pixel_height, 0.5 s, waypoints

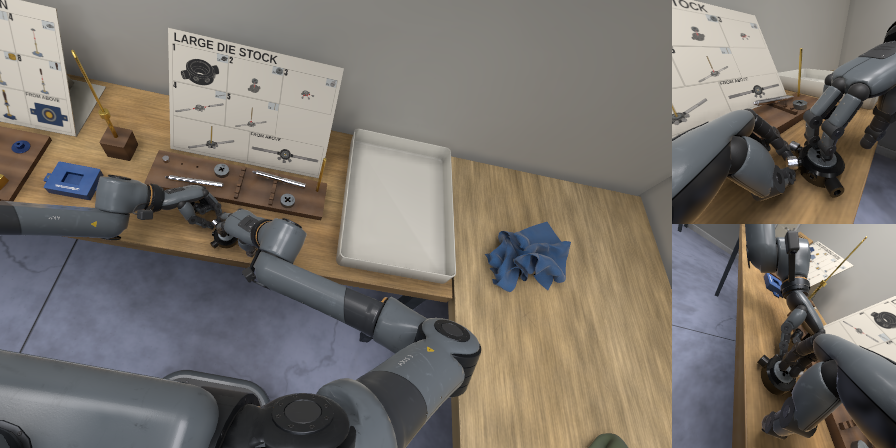R -89 843 382, -7 99 9, -77 -11 63, 62, tips 17 8 124, 27 86 125, 6 87 125, -13 40 67. L -157 864 442, 57 77 -29, -61 15 -78, 0, tips 17 -36 122, 25 -58 123, 6 -45 64, -14 -42 57. Base. Camera 882, 16 87 47, 98 -18 0

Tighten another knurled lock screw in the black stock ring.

R237242036499500499498t500500500i500499500m500497500r500500500 L212220019500501500502t500503500i500498500m500500500r500501500 B500500501
